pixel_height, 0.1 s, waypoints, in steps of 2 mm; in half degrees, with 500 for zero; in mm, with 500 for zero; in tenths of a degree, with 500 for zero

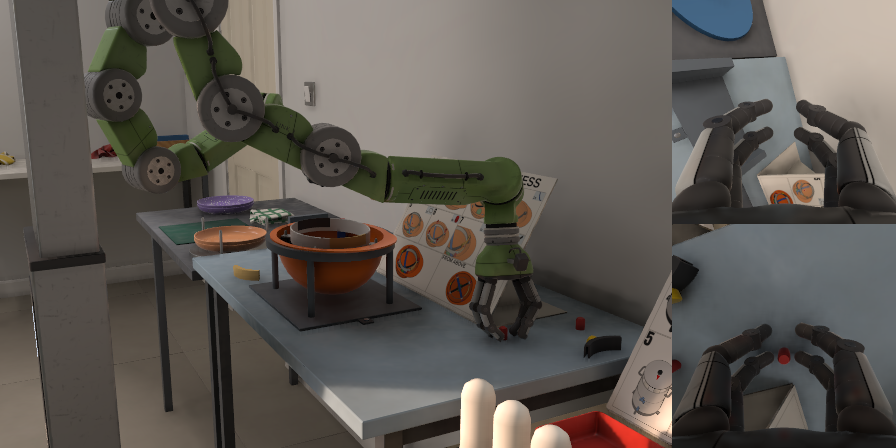R 287 450 1158, 4 98 -21, -98 0 -18, 25, tips 18 -20 147, 18 20 147, -18 20 147, -18 -21 146. L -13 259 1769, 59 64 49, 73 -69 2, 26, tips 19 21 147, 18 -21 147, -18 -21 146, -18 21 147. Base. Camera 1293, 0 22 98, 100 2 0

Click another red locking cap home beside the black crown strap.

R505329421500500500489t500505500i500494500m500495500r500505500 L331170517t500501500i500500500m500500500r500500500 B501499500
